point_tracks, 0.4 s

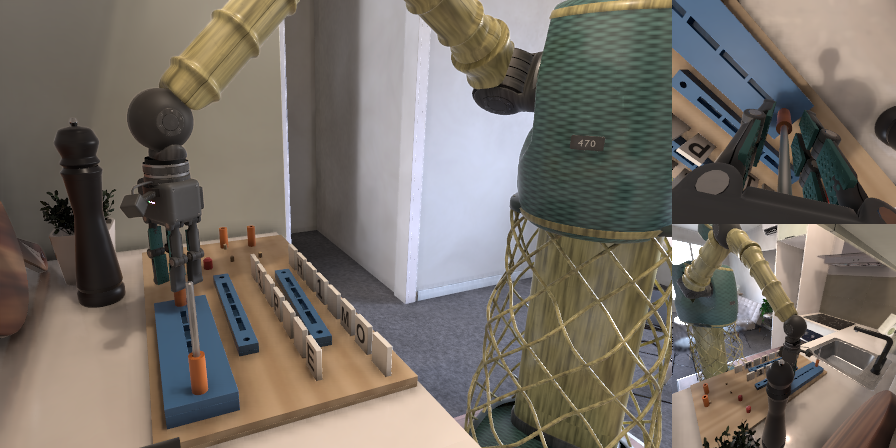R -245 75 713, 0 95 30, -80 -18 57, 31. Base. Camera 381, 0 -95 -30
0: (168.5, 195.9, 0.677)
1: (186.8, 275.3, 0.698)
2: (166.9, 267.3, 0.728)
base: (0.000, 0.000, 0.000)

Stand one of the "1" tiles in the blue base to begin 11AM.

0: (164.9, 166.6, 0.665)
1: (182.1, 247.8, 0.688)
2: (165.0, 241.9, 0.713)
